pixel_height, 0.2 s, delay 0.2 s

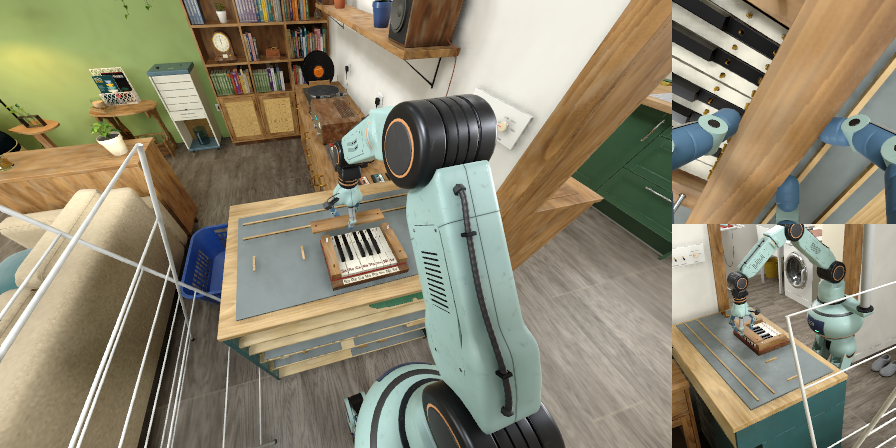R 38 579 539, 1 100 -1, -26 1 97, 57, tips 0 -42 147, 28 20 146, -28 20 146. Base. Head -14 49. Camera 687, 0 75 66, 100 0 0

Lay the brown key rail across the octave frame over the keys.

R352216102500500499485t500511498i498492499m502492499 B500500500
